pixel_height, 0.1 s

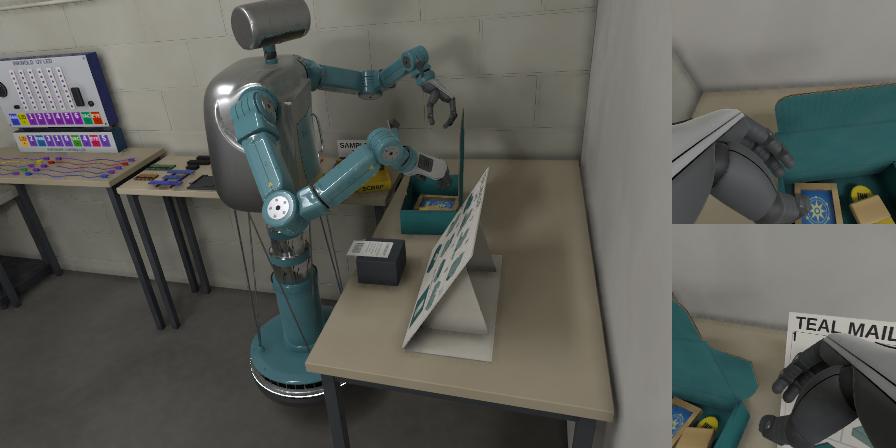R 182 568 1245, 9 72 69, 94 16 -29, 26, tips 15 26 124, 21 66 125, 4 67 125. L 268 538 1605, -24 82 -51, -96 -29 -2, 31, tips 15 -23 124, 21 -69 125, 4 -69 125. Base. Camera 811, -6 47 88, 99 12 0

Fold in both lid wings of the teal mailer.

R445172245498508492490t501509498i500494499m500497499 L450115278487498492496t500497500i500502500m500502500
